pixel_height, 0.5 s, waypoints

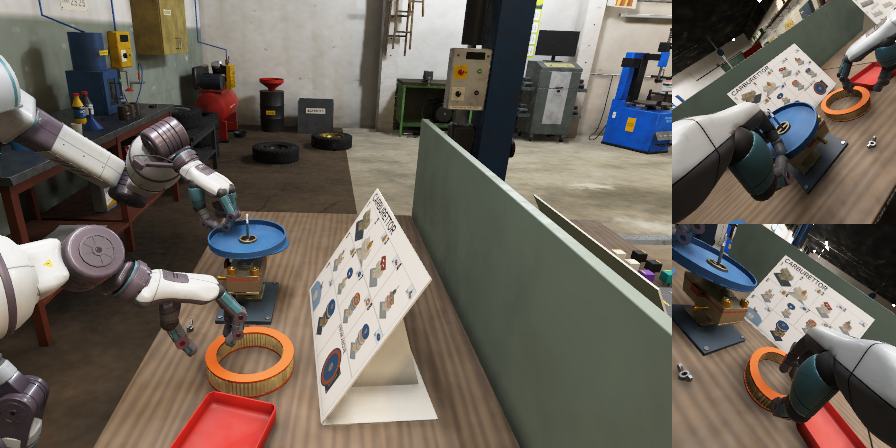R -206 499 674, 20 98 8, 91 -22 35, 47, tips 21 24 153, 30 91 155, 5 92 155. L -253 427 985, 18 98 -9, -91 20 36, 0, tips 24 -48 133, 28 -66 136, 9 -54 86. Base. Camera 578, 1 38 93, 100 -3 0

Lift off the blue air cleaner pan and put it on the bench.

R208338080500500500501t500500500i500500500m500500500 L218202221499499499500t504480487i504520485m500499494 B500500500
